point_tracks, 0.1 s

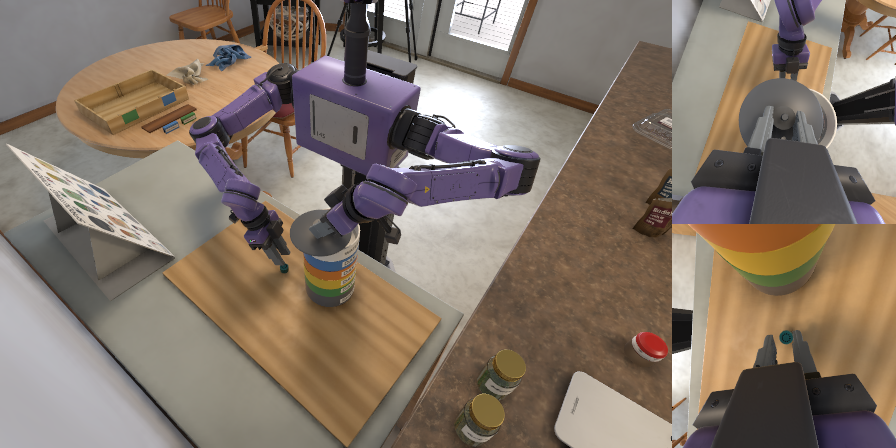R -145 85 1017, 37 72 59, -33 69 -64, 26. L -27 2 787, -52 27 81, 57 -60 57, 31. Base. Camera 878, 2 -68 -73
0: (258.4, 222.2, 0.946)
1: (283.9, 248.6, 1.031)
2: (276.5, 261.5, 1.002)
10: (355.0, 206.0, 0.690)
11: (329.0, 216.7, 0.801)
12: (314.5, 231.5, 0.772)
base: (0.000, 0.000, 0.000)

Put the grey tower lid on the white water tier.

0: (258.5, 222.7, 0.948)
1: (284.0, 249.1, 1.033)
2: (276.5, 262.0, 1.003)
10: (355.3, 205.8, 0.691)
11: (327.9, 217.9, 0.800)
12: (316.3, 229.8, 0.777)
